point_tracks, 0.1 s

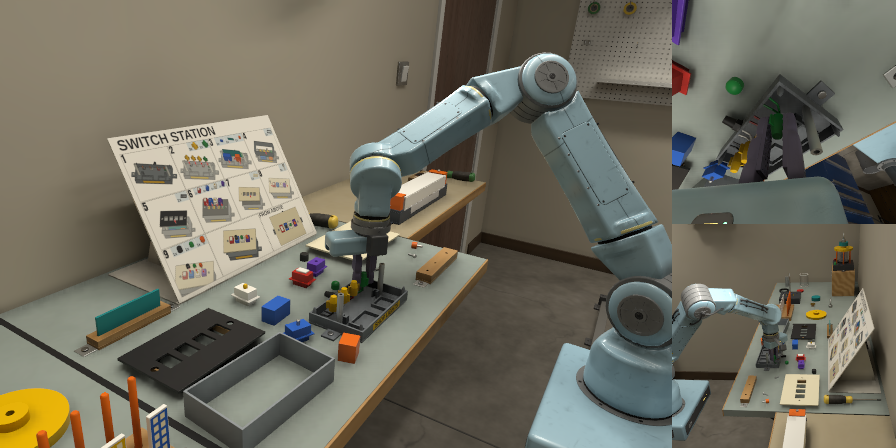R 55 95 908, -5 94 35, 94 -7 33, 13. Camera 437, 5 -94 -34
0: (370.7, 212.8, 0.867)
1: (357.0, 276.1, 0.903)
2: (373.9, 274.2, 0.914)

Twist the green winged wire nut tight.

0: (371.0, 214.1, 0.863)
1: (357.4, 275.8, 0.907)
2: (374.3, 277.5, 0.903)
